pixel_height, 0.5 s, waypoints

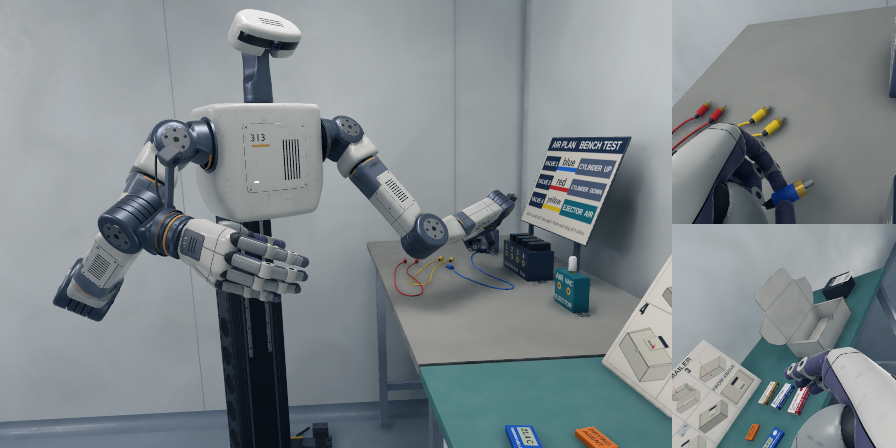R -72 148 613, 90 31 32, 33 3 -94, 96, tips 15 -12 123, 21 106 124, 4 106 125, -13 107 122, -28 104 102. L 467 392 1514, 26 95 20, 65 -1 -76, 1, tips 17 -35 105, 19 -57 107, 6 -45 63, -10 -43 56, -22 -42 51. Base. Camera 442, -1 18 98, 100 4 0

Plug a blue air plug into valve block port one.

R287253294500500500500 L487253050501544502499t502487493i503514492m500500500r500500500l501501500 B500500500
